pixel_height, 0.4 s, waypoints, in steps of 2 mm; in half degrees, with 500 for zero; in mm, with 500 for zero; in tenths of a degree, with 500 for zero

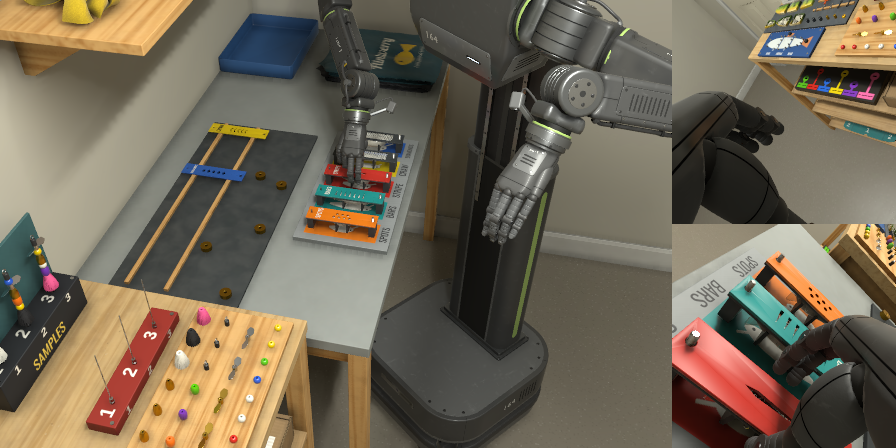R 29 1088 1388, 2 100 -2, -23 -2 -97, 49, tips 13 8 105, 20 70 106, 5 69 106, -9 34 52, -18 34 47. L 243 742 837, 0 100 0, 69 0 73, 81, tips 13 10 103, 18 -89 104, 3 -90 105, -11 -90 102, -24 -88 86. Base. Camera 1963, -1 67 74, 100 2 0

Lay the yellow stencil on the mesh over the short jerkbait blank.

R347161453500500500499t500501500i500500500m500500500r500500502l500500501 L507214611500500500500
